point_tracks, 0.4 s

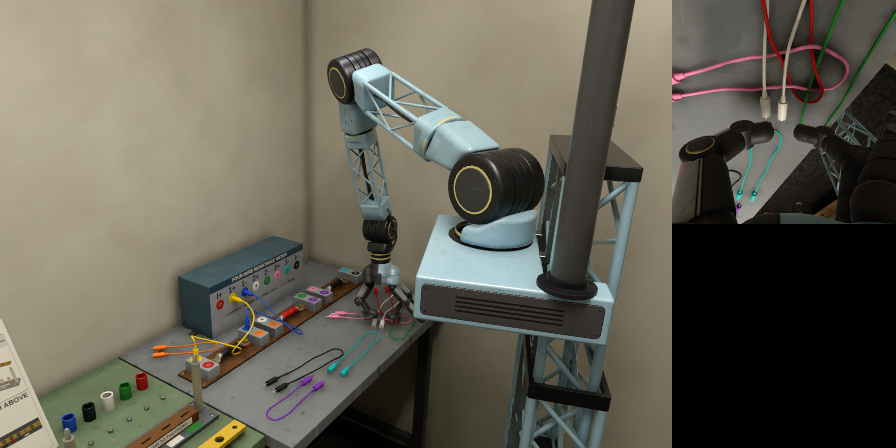R 142 285 1637, 4 98 18, 98 0 -21, 23, tips 0 -25 158, 30 125 157, 0 22 160, -30 122 159. Base. Camera 832, 1 -95 -32
0: (380.3, 278.1, 1.615)
1: (374.2, 315.6, 1.641)
2: (388.3, 316.1, 1.632)
3: (0.000, -0.025, 0.158)
4: (0.030, 0.125, 0.157)
5: (0.000, 0.022, 0.160)
6: (-0.030, 0.122, 0.159)
base: (0.000, 0.000, 0.000)

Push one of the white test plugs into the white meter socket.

0: (379.2, 290.3, 1.603)
1: (372.9, 327.7, 1.630)
2: (387.3, 328.3, 1.621)
6: (-0.030, 0.125, 0.156)
